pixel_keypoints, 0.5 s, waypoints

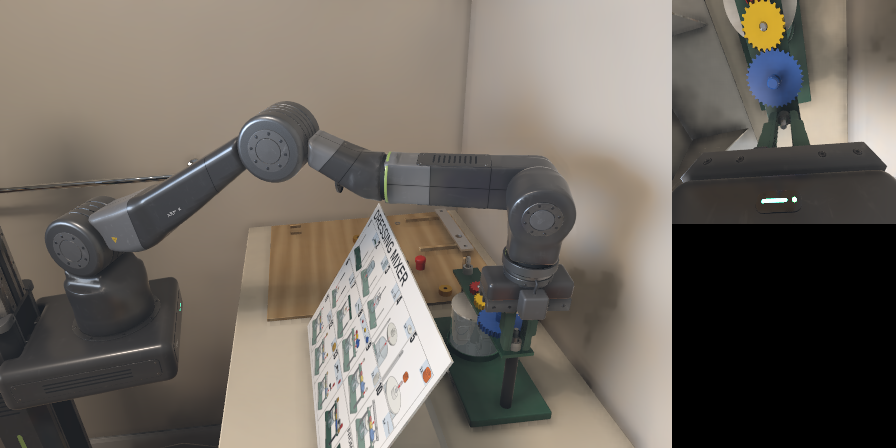R 263 170 721, 5 86 50, 100 -3 -5, 17. Base. Camera 632, -5 -89 -44

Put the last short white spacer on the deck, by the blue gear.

R689573500660672500694671499 B500500500
